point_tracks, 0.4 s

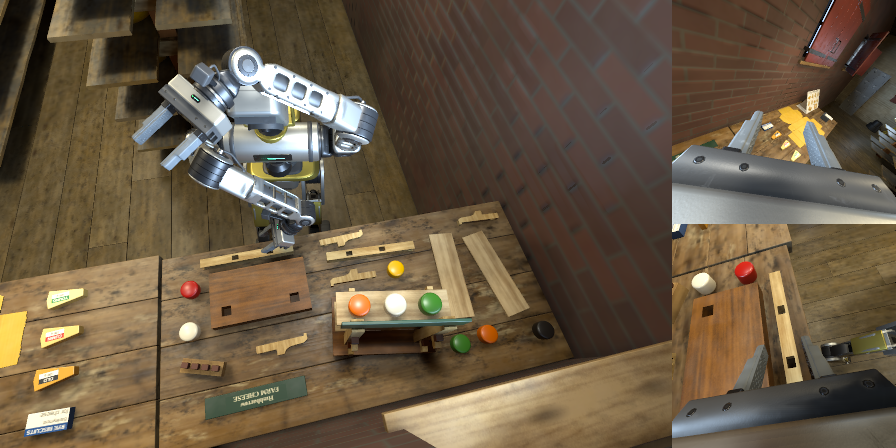R -235 60 1077, -69 44 57, -21 -88 42, 48. L -304 -126 551, -66 74 -14, -75 -66 8, 57. Base. Camera 1119, 4 -43 -90
0: (285.7, 225.4, 1.009)
1: (264.8, 250.7, 1.063)
2: (262.4, 232.0, 1.092)
10: (205.7, 99.8, 0.568)
11: (138.3, 133.7, 0.554)
12: (170.8, 163.2, 0.548)
base: (0.000, 0.000, 0.000)

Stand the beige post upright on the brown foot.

0: (275.3, 225.4, 0.988)
1: (261.0, 249.2, 1.064)
2: (256.0, 230.0, 1.081)
10: (205.6, 99.7, 0.568)
11: (138.2, 133.6, 0.554)
12: (170.7, 163.2, 0.548)
